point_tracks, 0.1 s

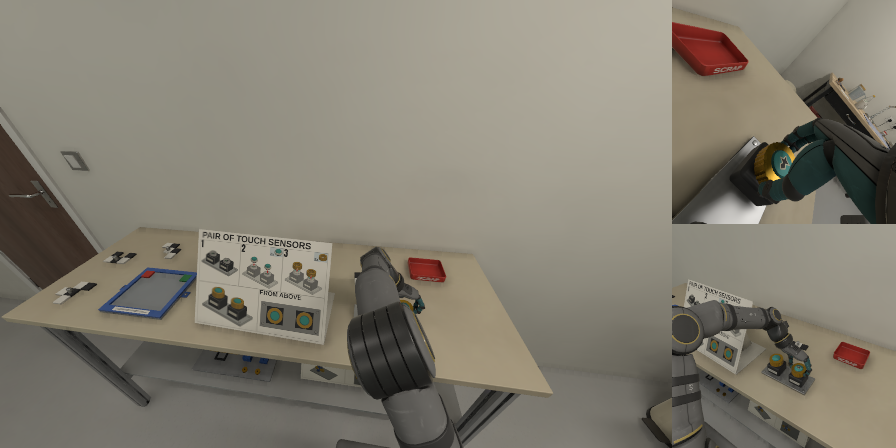R 208 255 682, 0 84 55, 99 6 -9, 47, tips 13 9 105, 18 69 106, 3 68 105. Base. Camera 660, 0 -84 -55
0: (410.6, 279.2, 0.616)
1: (392.0, 305.7, 0.685)
2: (414.5, 307.8, 0.679)
3: (0.013, 0.009, 0.105)
4: (0.018, 0.069, 0.106)
5: (0.003, 0.068, 0.105)
base: (0.000, 0.000, 0.000)

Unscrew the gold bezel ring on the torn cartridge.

0: (410.6, 279.0, 0.616)
1: (396.4, 309.8, 0.672)
2: (409.9, 303.5, 0.691)
3: (0.013, 0.029, 0.102)
4: (0.017, 0.058, 0.104)
5: (0.003, 0.060, 0.104)
